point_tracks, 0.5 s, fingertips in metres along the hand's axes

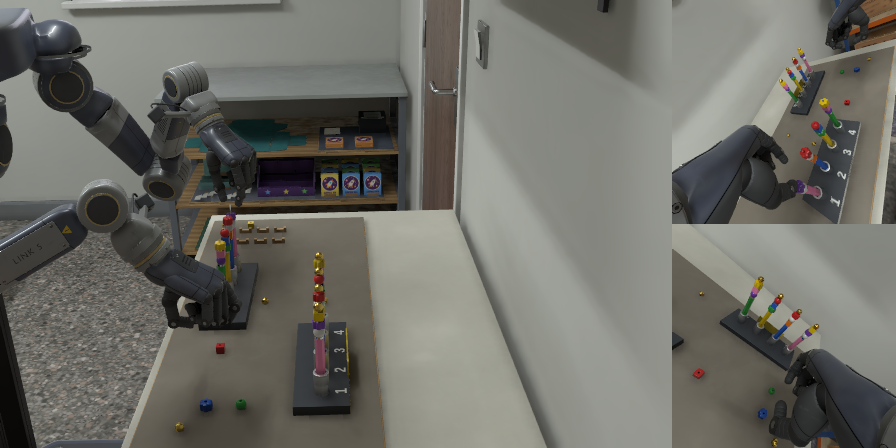R -194 156 1102, 2 92 40, 100 -3 0, 14, tips 17 26 106, 17 68 108, 7 44 74, -10 40 66, -21 39 59. L -202 -51 1436, 3 92 39, -79 -22 58, 14, tips 15 -26 125, 15 -67 125, 7 -44 74, -10 -40 66, -21 -39 59. Base. Camera 1462, -3 -92 -39
0: (194.9, 255.6, 1.055)
1: (191.3, 329.4, 1.102)
2: (214.7, 328.8, 1.102)
3 thumb: (0.017, 0.026, 0.106)
4 index: (0.017, 0.068, 0.108)
5 middle: (0.007, 0.044, 0.074)
6 ring: (-0.010, 0.040, 0.066)
7 little: (-0.021, 0.039, 0.059)
10: (224.5, 136.0, 1.389)
11: (223.5, 194.8, 1.446)
12: (236.0, 198.3, 1.426)
13 thumb: (0.015, -0.026, 0.125)
14 index: (0.015, -0.067, 0.125)
15 middle: (0.007, -0.044, 0.074)
16 ring: (-0.010, -0.040, 0.066)
17 little: (-0.021, -0.039, 0.059)
base: (0.000, 0.000, 0.000)

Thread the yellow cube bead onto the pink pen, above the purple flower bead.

0: (195.0, 255.6, 1.055)
1: (191.3, 329.4, 1.102)
2: (214.6, 328.8, 1.102)
3 thumb: (0.017, 0.027, 0.106)
5 middle: (0.007, 0.044, 0.073)
10: (234.1, 141.2, 1.511)
11: (231.5, 195.8, 1.564)
12: (245.7, 197.7, 1.552)
14 index: (0.015, -0.068, 0.125)
15 middle: (0.006, -0.044, 0.074)
17 little: (-0.020, -0.038, 0.059)
